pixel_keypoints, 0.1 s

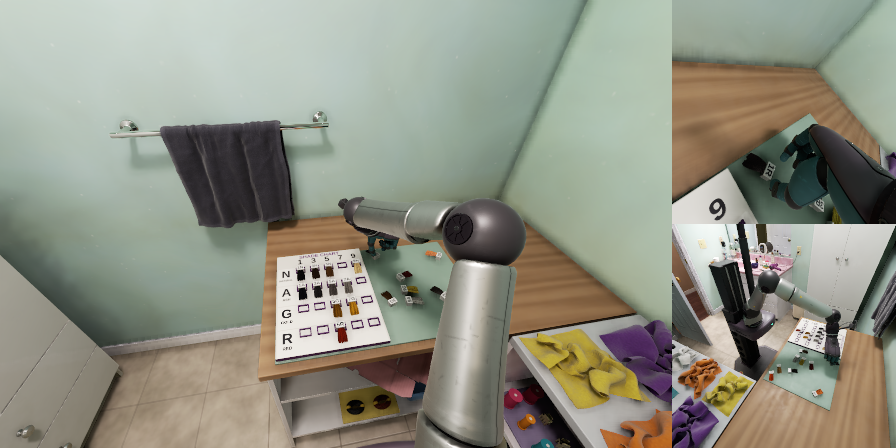R 142 86 860, 0 79 61, 82 -35 45, 16, tips 16 25 124, 15 68 125, 6 44 74, -10 40 66, -21 39 59. Base. Camera 639, 0 -79 -61

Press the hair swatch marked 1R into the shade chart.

R544498518t500500500i500500500m500500500r500500500l500500499
